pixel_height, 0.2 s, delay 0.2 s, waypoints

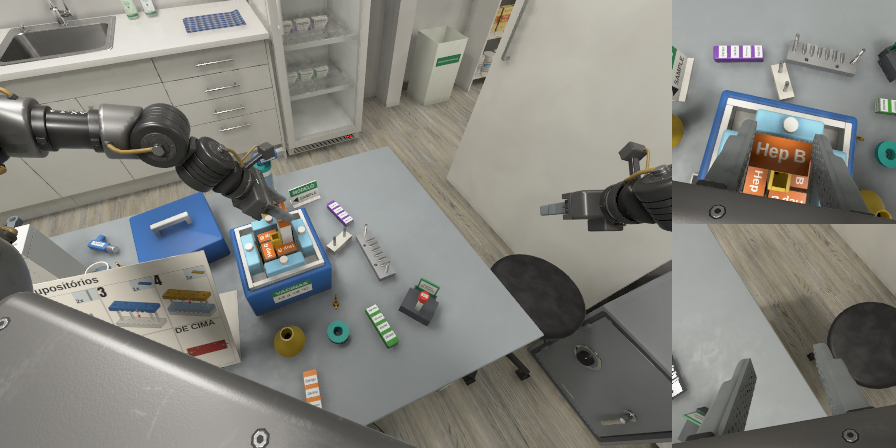R 458 465 399, -2 81 58, 100 0 3, 50. L -121 523 454, 51 83 24, 38 4 -92, 47. Base. Head 19 52. Camera 768, 0 79 61, 100 0 0

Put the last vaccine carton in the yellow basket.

R560209303499500500500 L285218204500500500498 B500500500
